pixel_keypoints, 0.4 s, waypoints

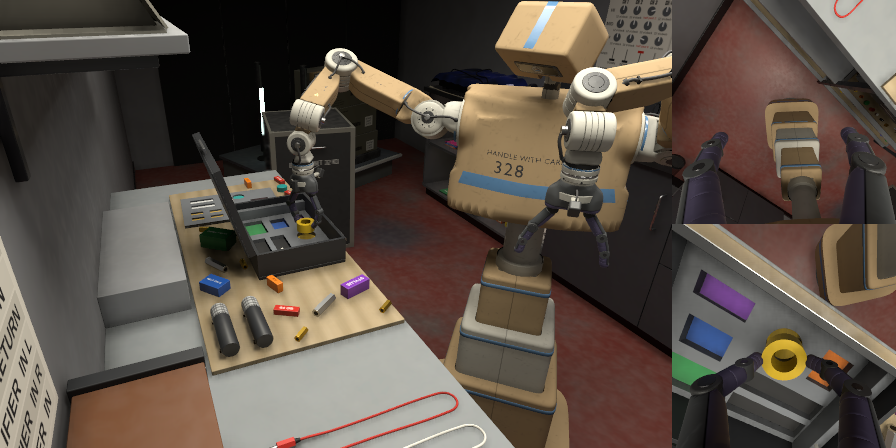R -88 -9 1379, 1 90 44, 79 26 -55, 46, tips 0 -31 146, 0 31 147. L 427 55 910, 1 89 45, -92 -16 35, 126, tips 0 75 146, 0 -74 147. Base. Camera 686, -1 -90 -45

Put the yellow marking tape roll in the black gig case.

R467438501462492498475498504t500512497i500481495 L736455500682532500765553500 B500500500
